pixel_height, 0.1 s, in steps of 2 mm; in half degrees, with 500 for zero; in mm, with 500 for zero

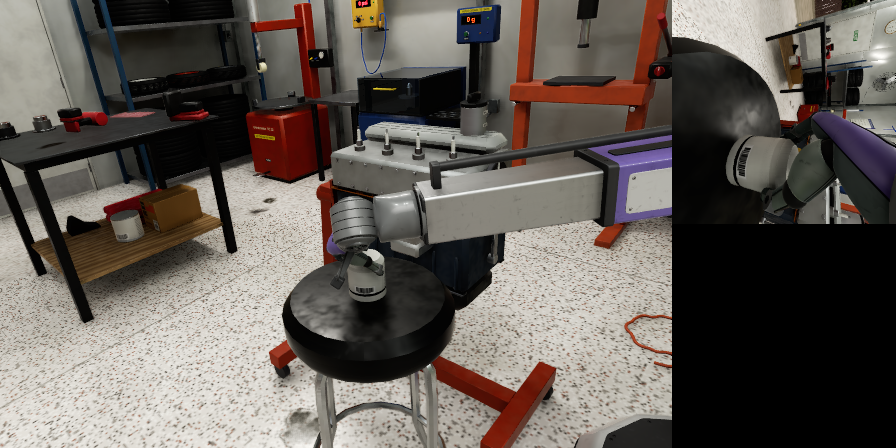R 12 443 793, 48 76 44, -68 0 73, 67, tips 15 6 123, 24 87 123, 6 89 123, -8 31 75, -18 31 67. Camera 1300, -4 40 91, 100 9 0

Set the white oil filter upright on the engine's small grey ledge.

R362263429500499500485t504548486i498472498m500474495r500499497l502500496
